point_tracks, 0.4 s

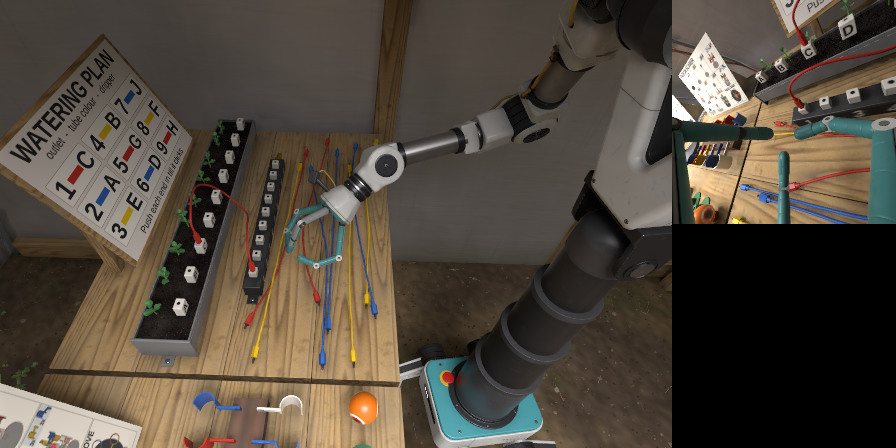R -112 76 847, -72 69 6, 25 17 95, 30, tips 0 -22 167, 18 11 167, -19 11 167. Base. Camera 786, 1 -66 -76
0: (323.0, 219.6, 0.839)
1: (278.4, 257.5, 0.822)
2: (287.1, 259.4, 0.871)
3: (0.000, -0.022, 0.167)
4: (0.018, 0.011, 0.167)
5: (-0.019, 0.011, 0.167)
base: (0.000, 0.000, 0.000)

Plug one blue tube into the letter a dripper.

0: (344.0, 225.6, 0.781)
1: (311.1, 275.7, 0.799)
2: (329.3, 275.8, 0.834)
